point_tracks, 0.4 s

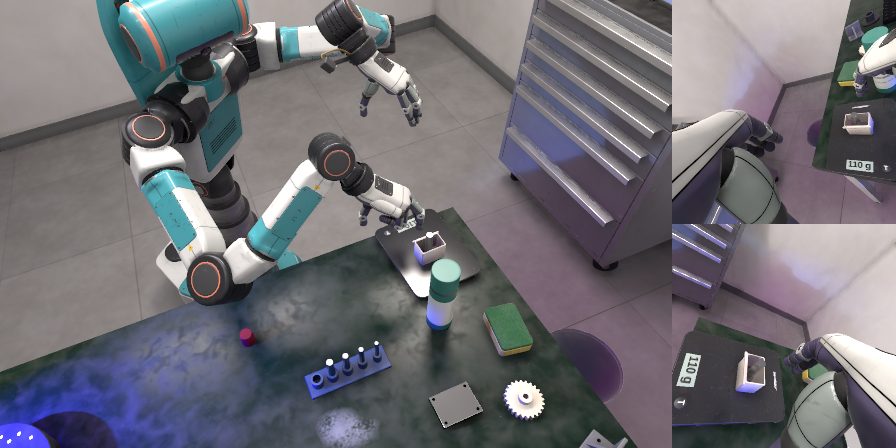R 115 -5 972, 9 64 76, 99 2 -14, 93, tips 15 -10 122, 24 103 119, 6 105 123, -9 31 78, -18 32 70. L 114 -233 1013, 9 64 76, -91 -26 33, 93, tips 15 10 122, 21 -103 119, 4 -105 123, -13 -106 119, -28 -102 98. Camera 1660, -9 -64 -76
0: (390.4, 179.0, 0.880)
1: (363.2, 219.8, 0.979)
2: (418.2, 220.9, 0.964)
3: (0.015, -0.010, 0.122)
4: (0.024, 0.103, 0.119)
5: (0.006, 0.105, 0.123)
6: (-0.009, 0.031, 0.078)
7: (-0.018, 0.032, 0.070)
10: (387.4, 65.2, 0.921)
11: (363.4, 110.5, 1.031)
12: (413.0, 120.0, 0.994)
13: (0.015, 0.010, 0.122)
14: (0.021, -0.103, 0.119)
15: (0.004, -0.105, 0.123)
16: (-0.013, -0.106, 0.119)
17: (-0.028, -0.102, 0.098)

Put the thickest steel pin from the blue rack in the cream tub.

0: (390.8, 178.5, 0.881)
1: (363.8, 219.4, 0.980)
2: (418.5, 220.5, 0.964)
4: (0.023, 0.103, 0.119)
7: (-0.018, 0.032, 0.071)
10: (387.8, 65.0, 0.922)
11: (363.7, 110.3, 1.031)
12: (413.4, 119.8, 0.995)
